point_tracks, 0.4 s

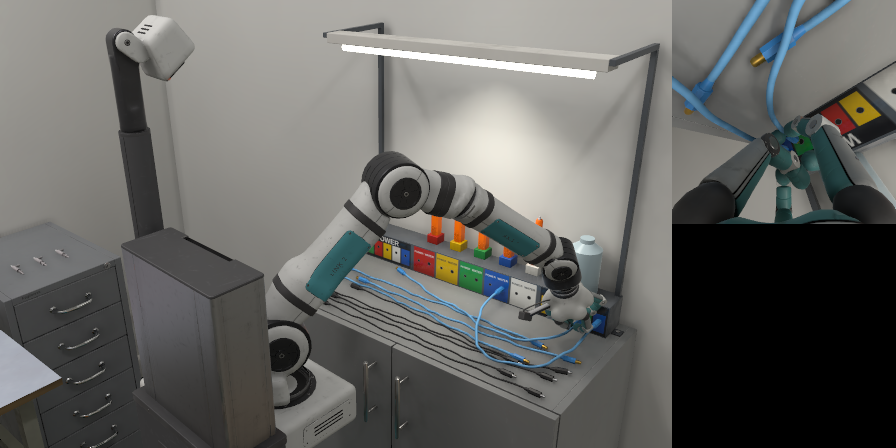R 536 231 1541, 36 64 68, 57 -73 38, 39, tips 0 28 100, 8 2 142, 16 22 108, -16 22 108, -8 2 142. Base. Camera 875, -3 -92 -39
0: (565.4, 294.9, 1.460)
1: (566.5, 335.4, 1.530)
2: (577.9, 315.1, 1.552)
3: (0.000, 0.028, 0.100)
4: (0.008, 0.002, 0.142)
5: (0.016, 0.022, 0.108)
6: (-0.016, 0.022, 0.108)
7: (-0.008, 0.002, 0.142)
base: (0.000, 0.000, 0.000)

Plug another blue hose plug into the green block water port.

0: (568.7, 291.2, 1.469)
1: (568.4, 333.0, 1.536)
2: (579.3, 313.2, 1.561)
4: (-0.013, 0.002, 0.127)
5: (0.016, 0.022, 0.109)
7: (0.012, 0.002, 0.127)
